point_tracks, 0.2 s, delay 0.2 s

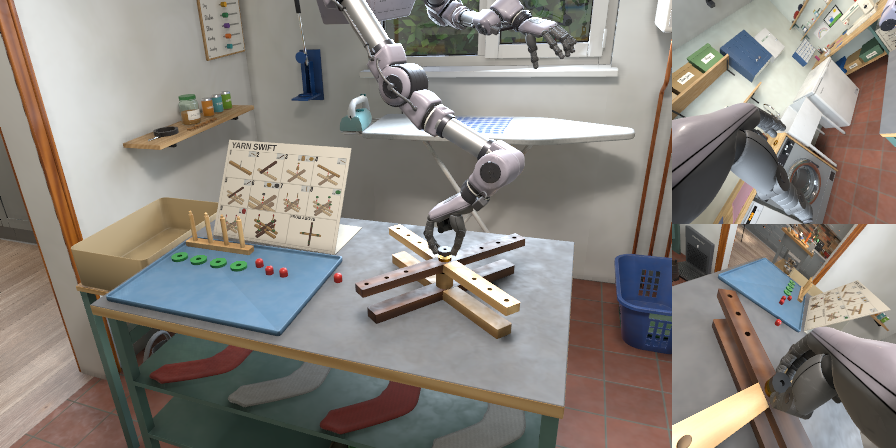R 248 56 1231, 7 91 41, -87 -14 48, 24, tips 14 26 124, 22 66 126, 5 65 126, -12 43 56, -28 40 51. L 633 -488 1603, 42 90 15, -35 1 94, 96, tips 15 12 123, 26 -105 124, 5 -106 125, -16 -106 122, -40 -102 103. Base. Camera 691, -7 -91 -41
0: (444.2, 198.7, 1.183)
1: (453.2, 249.2, 1.221)
2: (434.4, 246.0, 1.242)
3: (0.014, 0.026, 0.124)
4: (0.022, 0.066, 0.126)
5: (0.005, 0.065, 0.126)
6: (-0.012, 0.043, 0.056)
7: (-0.028, 0.040, 0.051)
10: (533.7, 20.1, 1.585)
11: (534.8, 64.1, 1.657)
12: (562.9, 52.7, 1.549)
13: (0.015, 0.012, 0.123)
14: (0.026, -0.105, 0.124)
15: (0.005, -0.106, 0.125)
16: (-0.016, -0.106, 0.122)
17: (-0.040, -0.102, 0.103)
base: (0.000, 0.000, 0.000)

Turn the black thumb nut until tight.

0: (444.3, 198.9, 1.182)
1: (457.0, 250.1, 1.216)
2: (431.2, 245.7, 1.245)
3: (0.015, 0.018, 0.124)
4: (0.023, 0.077, 0.125)
5: (0.005, 0.076, 0.125)
6: (-0.012, 0.041, 0.060)
7: (-0.028, 0.039, 0.054)
10: (533.7, 20.1, 1.585)
11: (534.8, 64.1, 1.657)
12: (563.0, 52.7, 1.548)
